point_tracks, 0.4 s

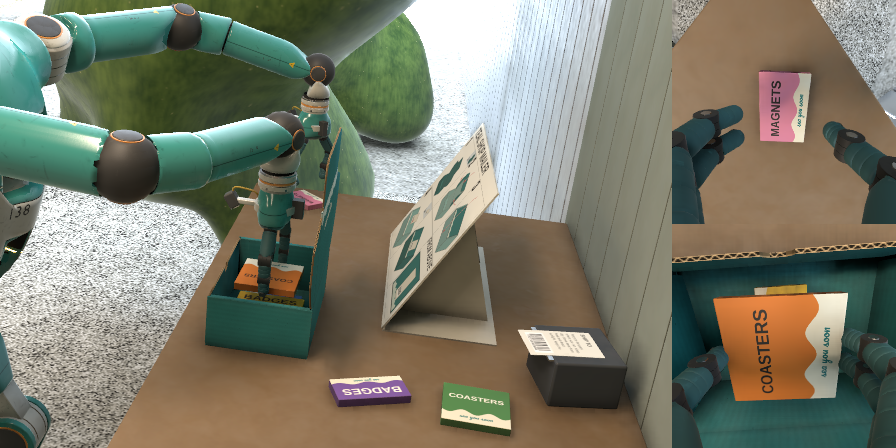R -108 78 1514, -10 92 38, 12 -37 92, 92, tips 0 -56 146, 12 54 147, -12 53 147. L -62 -108 2042, -10 92 37, 76 -16 62, 68, tips 0 42 145, 12 -42 146, -12 -42 146. Base. Camera 728, 10 -92 -37
0: (274.6, 202.6, 1.468)
1: (262.5, 285.5, 1.463)
2: (275.1, 256.7, 1.566)
3: (0.000, -0.056, 0.146)
4: (0.012, 0.054, 0.147)
5: (-0.012, 0.053, 0.147)
10: (312.2, 121.7, 1.998)
11: (322.4, 171.5, 2.070)
12: (291.3, 176.8, 2.015)
13: (0.000, 0.042, 0.145)
14: (0.012, -0.042, 0.146)
15: (-0.012, -0.042, 0.146)
base: (0.000, 0.000, 0.000)

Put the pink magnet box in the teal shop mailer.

0: (272.9, 223.8, 1.480)
1: (261.6, 304.0, 1.482)
2: (272.8, 278.0, 1.571)
3: (0.000, -0.046, 0.146)
4: (0.012, 0.046, 0.147)
5: (-0.012, 0.044, 0.148)
10: (310.6, 141.0, 2.011)
11: (321.1, 189.8, 2.084)
12: (289.7, 195.5, 2.029)
13: (0.000, 0.043, 0.145)
14: (0.012, -0.042, 0.147)
15: (-0.012, -0.042, 0.147)
